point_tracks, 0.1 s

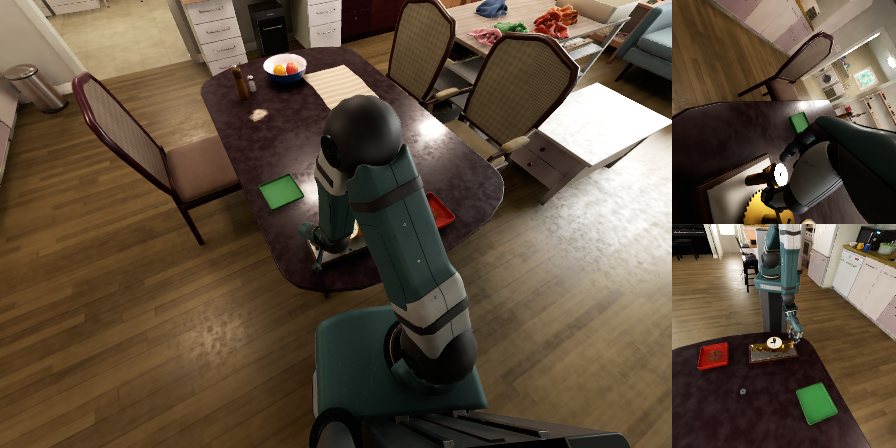R -71 57 874, 13 34 93, -77 -55 31, 26, tips 15 19 124, 15 75 126, 7 43 74. Base. Camera 863, 0 -54 -84
0: (305.4, 228.4, 0.763)
1: (319.0, 243.7, 0.867)
2: (309.0, 236.0, 0.882)
3: (0.015, 0.019, 0.124)
4: (0.015, 0.075, 0.126)
5: (0.007, 0.043, 0.074)
base: (0.000, 0.000, 0.000)

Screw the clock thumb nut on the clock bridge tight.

0: (304.6, 231.3, 0.762)
1: (320.0, 242.3, 0.871)
2: (308.9, 235.7, 0.883)
